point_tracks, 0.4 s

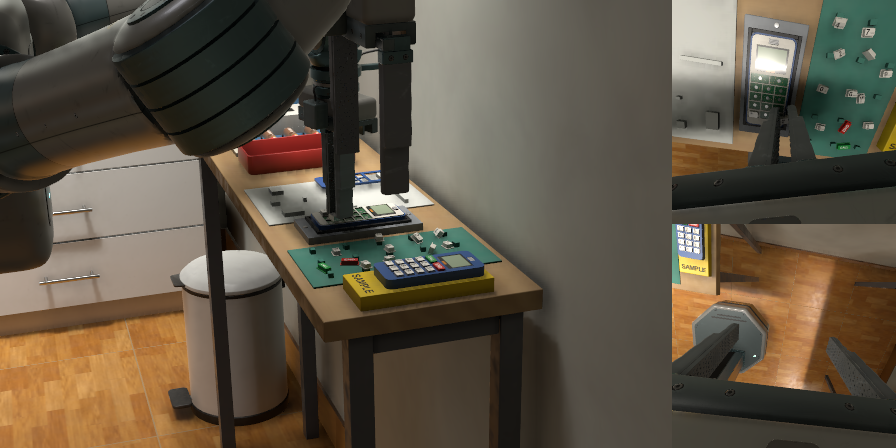R 31 -61 1056, 3 94 34, 30 32 -90, 128. L 5 -24 1581, 3 94 34, 55 27 -79, 13. Camera 555, -3 -94 -34
0: (365.7, 31.4, 1.016)
1: (344.3, 139.0, 1.123)
2: (395.5, 180.5, 0.990)
10: (336.2, 123.5, 1.541)
11: (345.2, 208.9, 1.568)
12: (332.4, 203.1, 1.594)

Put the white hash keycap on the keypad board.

0: (365.7, 31.4, 1.016)
1: (344.4, 138.9, 1.123)
2: (395.3, 180.5, 0.990)
10: (334.0, 123.5, 1.550)
11: (339.6, 208.7, 1.577)
12: (333.3, 202.5, 1.603)
